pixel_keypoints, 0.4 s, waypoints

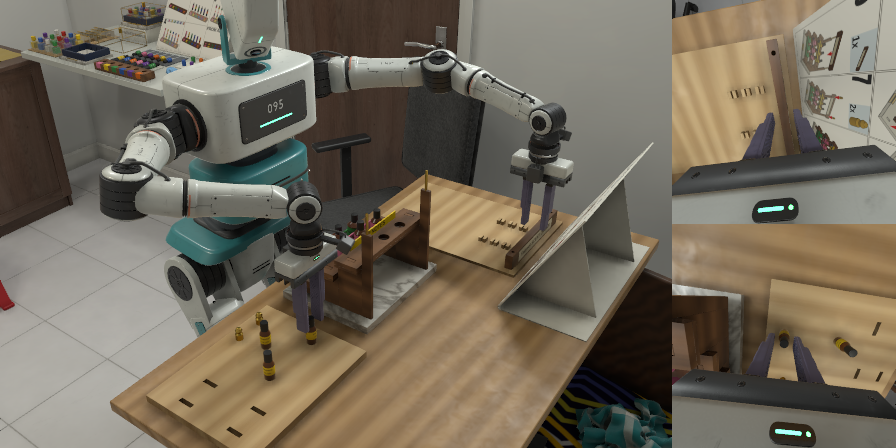R -50 185 1368, 3 86 50, -60 42 -68, 35. L 470 -6 1665, 3 86 51, 79 29 -54, 36. Base. Camera 922, -3 -86 -51

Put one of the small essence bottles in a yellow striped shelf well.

R470564500477637491471644509 L702427500 B500500500
